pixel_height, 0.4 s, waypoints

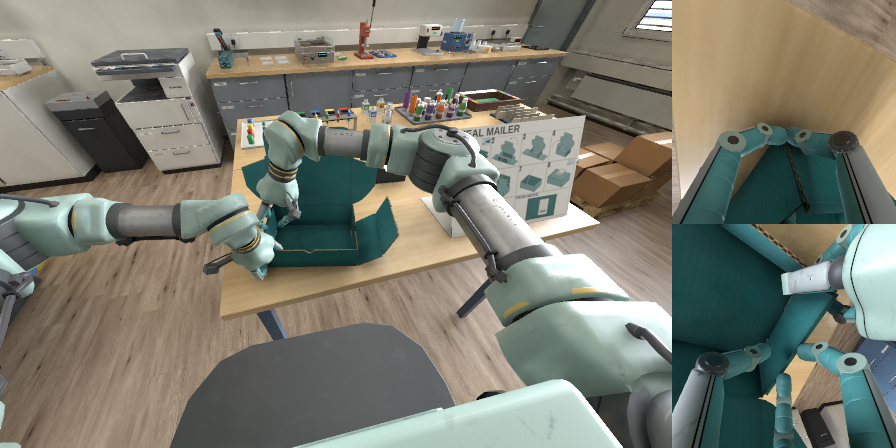R -169 419 417, -34 94 -1, -94 -34 -2, 34, tips 0 -25 147, 21 13 146, -22 12 146. L -182 492 330, -1 96 27, -89 -14 43, 5, tips 0 10 142, 7 -1 141, -13 -5 143. Base. Head -11 46. Camera 511, 0 72 69, 100 0 0

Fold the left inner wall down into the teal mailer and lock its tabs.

R273225071500501500500t500500500i499501500m500500501 L265263019500500512498t502481487i483510486m514510490 B500499500
